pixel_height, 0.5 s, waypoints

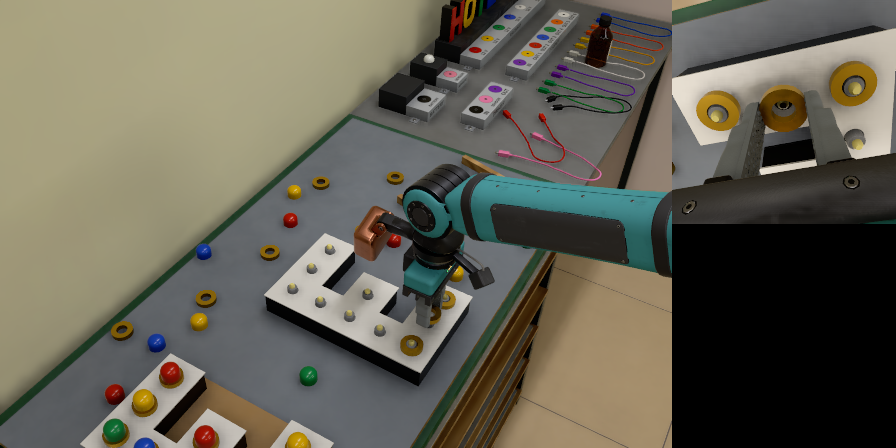R 134 844 755, 0 100 0, -54 0 -84, 33. Camera 927, -1 66 75, 100 2 0

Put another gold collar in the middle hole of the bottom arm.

R428314071501501501490
